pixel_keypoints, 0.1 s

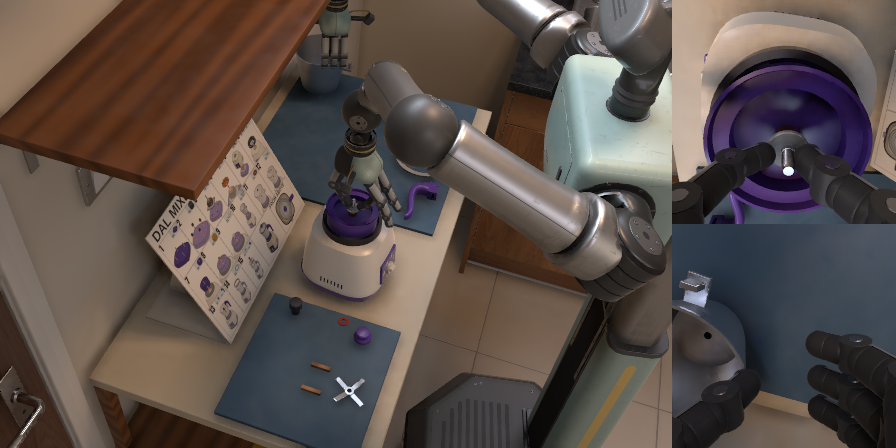R -9 -422 1900, -5 67 74, 7 74 -67, 28, tips 0 -24 145, 23 22 146, 0 22 147, -23 22 147. L 38 -44 1501, -5 67 74, -93 -30 22, 10, tips 0 15 145, 23 -81 144, 0 -13 146, -23 -84 143. Base. Camera 1291, 5 -67 -74

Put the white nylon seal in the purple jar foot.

Rt500501500i500500500m500500500r500501500 L522406506514469504523474506t500493498i500503501m500510497r500496497 B500500500
